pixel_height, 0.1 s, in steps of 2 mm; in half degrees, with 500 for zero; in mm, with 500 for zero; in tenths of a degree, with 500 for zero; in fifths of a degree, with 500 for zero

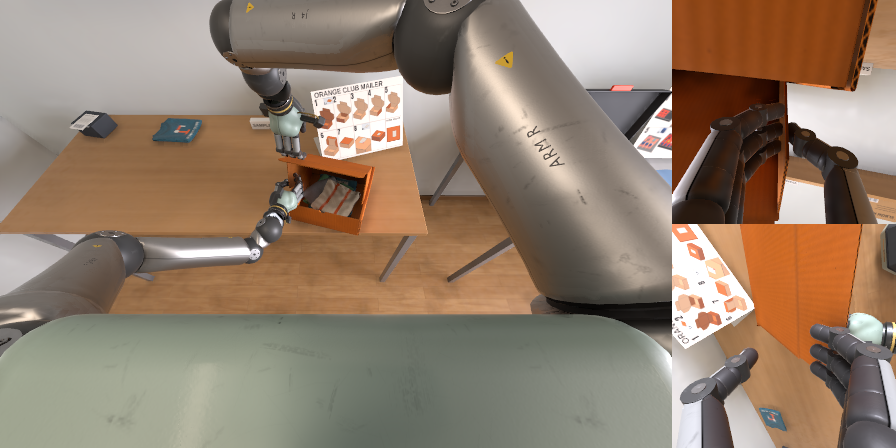R -103 430 513, 10 93 35, -24 36 -90, 56, tips 0 -37 145, 23 36 147, 0 36 147, -23 36 147. L -154 629 536, 18 19 96, -98 3 18, 0, tips 0 8 143, 23 -7 145, 0 -7 146, -23 -7 146. Base. Head 0 60. Camera 1621, 0 87 49, 100 0 0

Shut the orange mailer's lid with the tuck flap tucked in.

R295142592499500500503t500498500i500502500m500502500r500501500 L292180496501503500500t500478487i500509496m500510496r500511494 B500500500
